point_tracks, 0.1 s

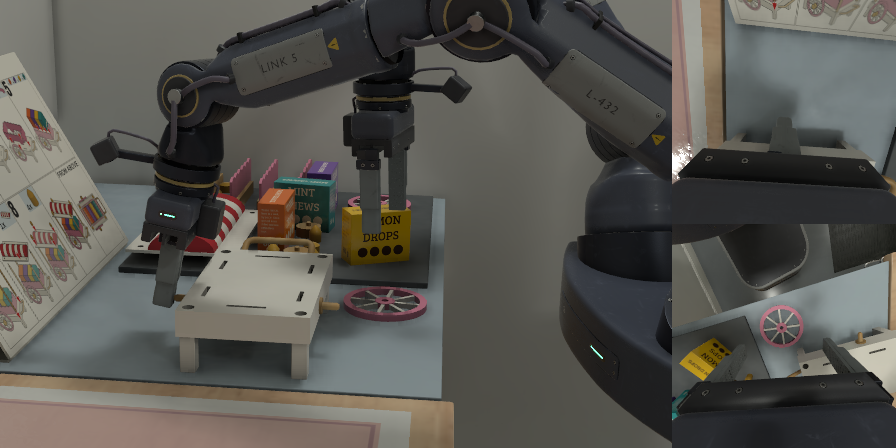R 57 -15 1236, 2 97 24, -29 23 -93, 110. L -185 75 1142, -21 93 29, 10 -27 96, 0. Base. Camera 444, 2 -96 -28
0: (382.8, 107.4, 1.208)
1: (397.4, 198.2, 1.296)
2: (369.4, 222.7, 1.176)
10: (182.3, 187.8, 1.107)
11: (166.2, 289.7, 1.152)
12: (161.4, 296.0, 1.133)
base: (0.000, 0.000, 0.000)

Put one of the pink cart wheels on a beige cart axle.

0: (368.4, 136.2, 1.223)
1: (398.3, 222.8, 1.307)
2: (370.2, 251.0, 1.187)
10: (182.1, 187.9, 1.108)
11: (166.2, 289.8, 1.152)
12: (161.5, 296.0, 1.133)
